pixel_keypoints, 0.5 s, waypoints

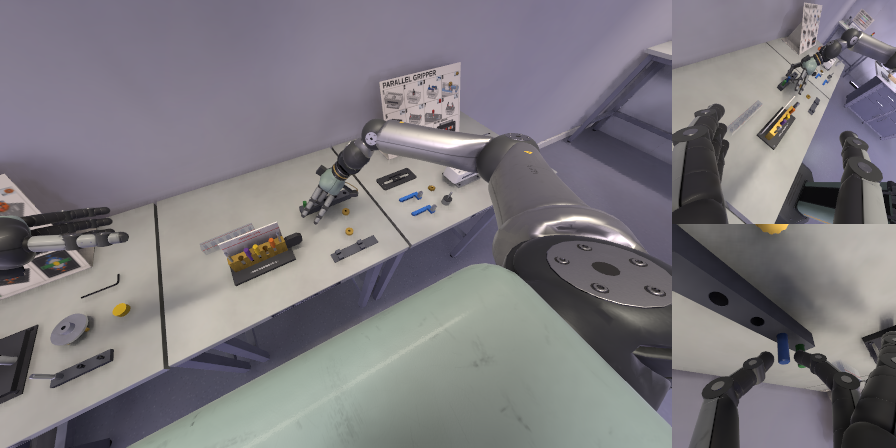R -71 -94 788, -55 42 72, -18 79 -59, 22, tips 0 -21 145, 23 102 129, 0 19 146, -23 101 131. L -421 10 413, 62 -17 76, 78 18 -60, 126, tips 0 76 145, 23 -74 147, 0 -74 147, -23 -74 147. Base. Camera 652, 0 -58 -82

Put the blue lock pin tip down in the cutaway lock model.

R497430500480454494479463506t500509500i500500500m500493500r500502498 L157530500 B500500500
